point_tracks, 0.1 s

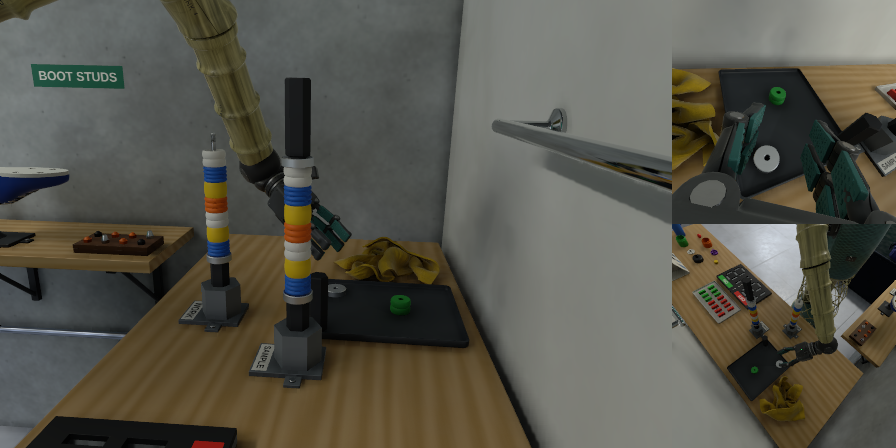R -13 35 923, 65 70 -31, -59 20 -78, 54. Base. Camera 404, 2 -96 -28
0: (291.1, 199.2, 0.961)
1: (339.6, 236.4, 0.952)
2: (317.0, 245.1, 0.894)
base: (0.000, 0.000, 0.000)

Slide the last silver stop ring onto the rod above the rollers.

0: (295.9, 213.7, 0.972)
1: (343.7, 250.7, 0.962)
2: (321.1, 260.4, 0.906)
